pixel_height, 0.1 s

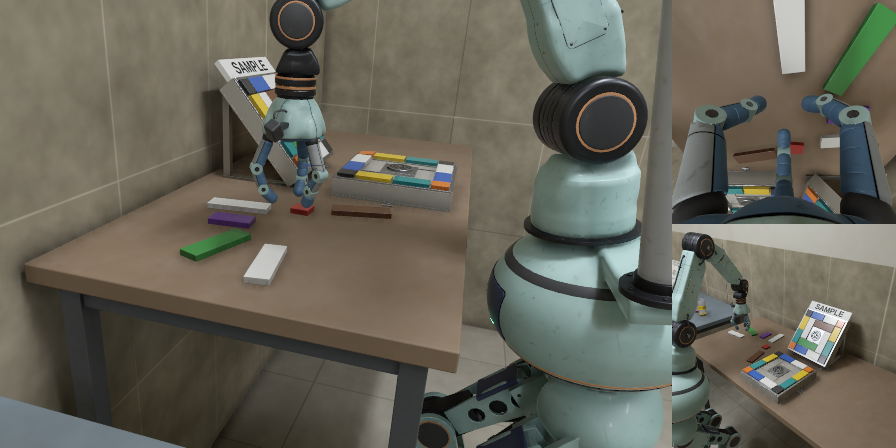R -53 239 750, 1 100 1, -73 0 69, 47, tips 0 -31 146, 27 16 146, -27 16 147. Base. Camera 328, 2 36 93, 100 -6 0

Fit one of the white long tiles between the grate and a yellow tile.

R277210072498489500499t500500500i500499500m500500500 B500500500
